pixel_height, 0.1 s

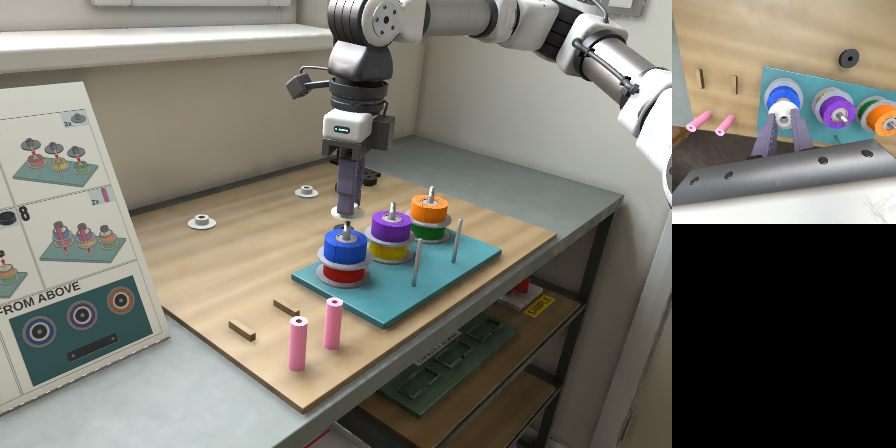R 36 276 677, 0 100 0, 31 0 95, 20. Base. Camera 404, 3 41 91, 100 -7 0

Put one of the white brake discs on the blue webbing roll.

R348203126500500500492 B500500500
